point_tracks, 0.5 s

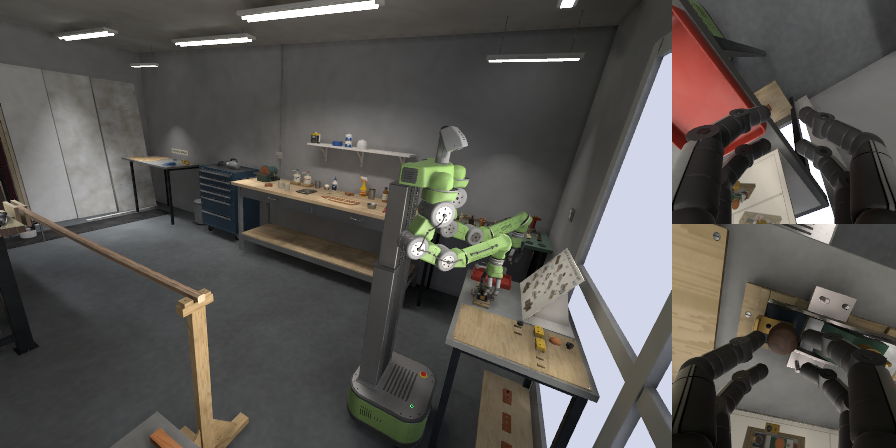R 741 327 1447, -9 94 32, 19 -30 93, 34, tips 18 -25 147, 18 25 147, -18 24 146, -18 -24 147. L 1023 214 1739, -9 95 32, 88 -7 46, 26, tips 18 21 146, 18 -21 147, -18 -21 147, -18 21 147. Base. Camera 766, 8 -94 -32
0: (493.1, 267.9, 1.409)
1: (488.4, 292.7, 1.422)
2: (485.3, 287.1, 1.472)
3: (0.018, -0.025, 0.147)
4: (0.018, 0.025, 0.147)
5: (-0.018, 0.024, 0.146)
6: (-0.018, -0.024, 0.147)
10: (515.0, 240.5, 1.701)
11: (511.6, 258.9, 1.750)
12: (506.9, 260.0, 1.728)
13: (0.018, 0.021, 0.146)
14: (0.018, -0.021, 0.147)
15: (-0.018, -0.021, 0.147)
16: (-0.018, 0.021, 0.147)
base: (0.000, 0.000, 0.000)

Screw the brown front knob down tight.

0: (489.6, 266.1, 1.425)
1: (489.5, 290.0, 1.449)
2: (477.8, 285.9, 1.478)
3: (0.018, -0.024, 0.147)
5: (-0.018, 0.024, 0.147)
10: (515.0, 240.5, 1.701)
11: (511.6, 258.9, 1.749)
12: (506.9, 260.0, 1.728)
